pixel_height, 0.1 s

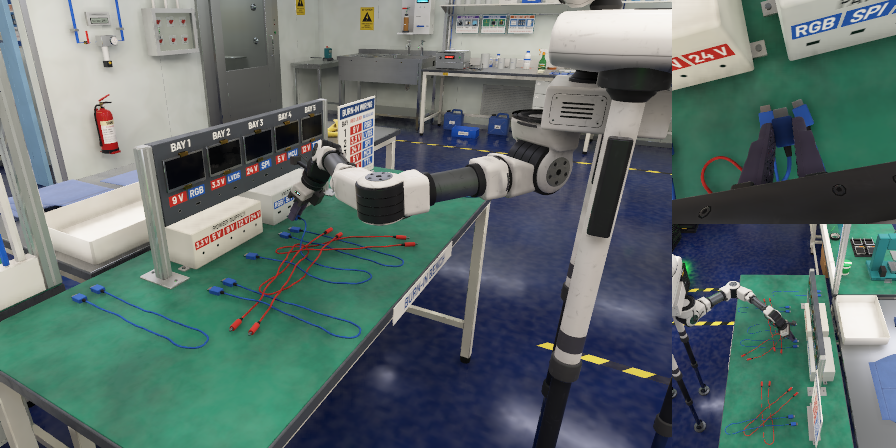R -122 520 1282, -43 86 27, 52 -1 85, 19. Base. Camera 587, 0 39 92, 100 1 0

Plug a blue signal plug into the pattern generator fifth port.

R307206069501500499491 B500500500
